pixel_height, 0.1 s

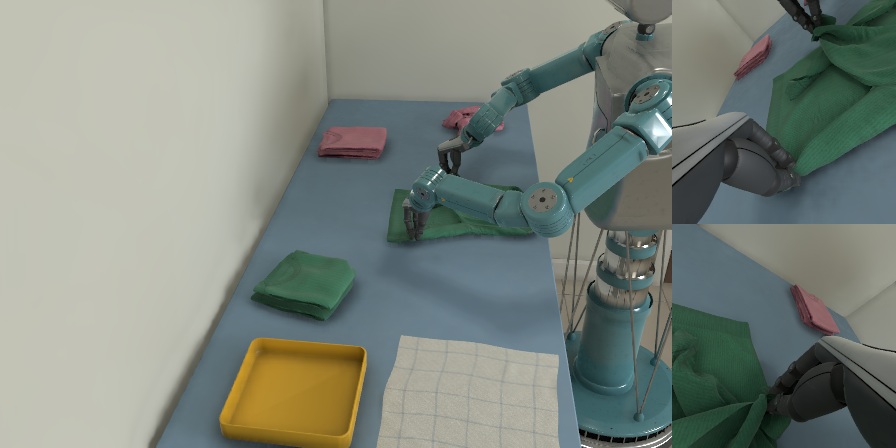R 289 906 1754, 0 100 0, -64 0 77, 0, tips 14 38 125, 21 50 125, 4 50 127. L 169 942 1501, 0 100 -1, 34 -1 -94, 0, tips 16 -40 125, 22 -52 126, 5 -47 125. Base. Camera 966, -2 52 86, 100 4 0

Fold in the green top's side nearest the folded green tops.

Rt506539480i497478488m501485492 L415228034497502499500t504464481i497525487m500512493 B500500500
